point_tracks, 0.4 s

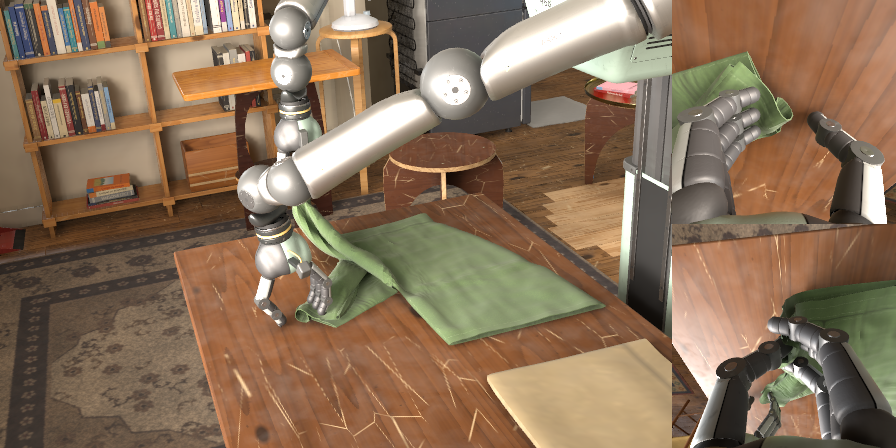R -65 -71 1629, 7 91 41, 96 -18 23, 0, tips 0 0 140, 23 -6 140, 0 16 148, -23 -3 141. L -64 145 1414, 23 86 46, -88 38 -28, 49, tips 0 34 144, 23 -33 147, 0 -33 147, -23 -33 147. Base. Camera 1509, -8 -91 -41
0: (296.1, 128.5, 1.580)
1: (296.9, 187.7, 1.626)
2: (306.7, 185.9, 1.631)
3: (0.000, 0.000, 0.140)
4: (0.023, -0.006, 0.140)
5: (0.000, 0.016, 0.148)
6: (-0.023, -0.003, 0.141)
10: (279.3, 248.6, 1.359)
11: (279.0, 316.3, 1.404)
12: (315.3, 299.6, 1.424)
13: (0.000, 0.034, 0.144)
14: (0.023, -0.033, 0.147)
15: (0.000, -0.033, 0.147)
16: (-0.023, -0.033, 0.147)
base: (0.000, 0.000, 0.000)

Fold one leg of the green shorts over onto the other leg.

0: (296.1, 128.6, 1.580)
1: (296.9, 187.7, 1.626)
2: (306.7, 186.0, 1.631)
3: (0.000, 0.017, 0.128)
5: (0.000, -0.007, 0.139)
6: (-0.023, -0.006, 0.140)
10: (280.3, 251.5, 1.361)
11: (280.1, 318.8, 1.407)
12: (316.3, 302.1, 1.426)
13: (0.000, 0.034, 0.145)
14: (0.023, -0.032, 0.147)
16: (-0.023, -0.032, 0.147)
